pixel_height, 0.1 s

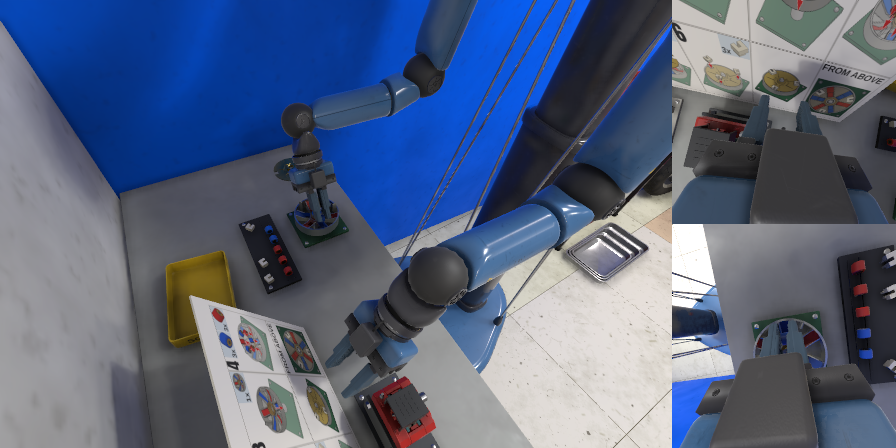R -27 612 556, 23 87 -45, -89 0 -45, 13. L 19 555 168, -53 79 -32, -51 1 86, 40. Base. Camera 681, 1 76 65, 100 -1 0

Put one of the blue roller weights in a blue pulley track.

R321217055499499501494 L343373125 B500500500
